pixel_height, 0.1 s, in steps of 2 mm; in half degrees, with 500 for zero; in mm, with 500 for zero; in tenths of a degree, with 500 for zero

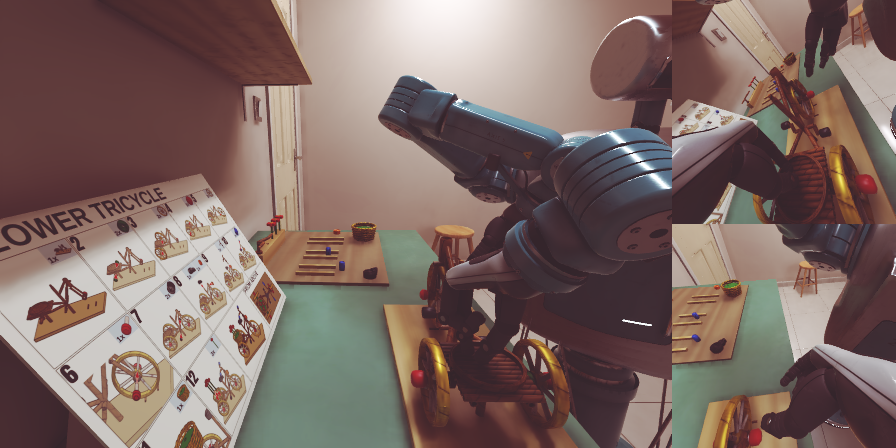R 239 217 526, -64 77 -2, 45 39 80, 28, tips 15 17 125, 15 77 125, 6 43 74. L 156 230 311, -1 100 1, 49 2 -87, 0, tips 16 -38 124, 16 -56 126, 6 -44 74. Base. Camera 1121, 0 25 97, 100 1 0

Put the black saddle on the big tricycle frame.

R461258455494518493501t500500500i500500500m500500500 L473362437499500498501t503500501i500498500m500500499
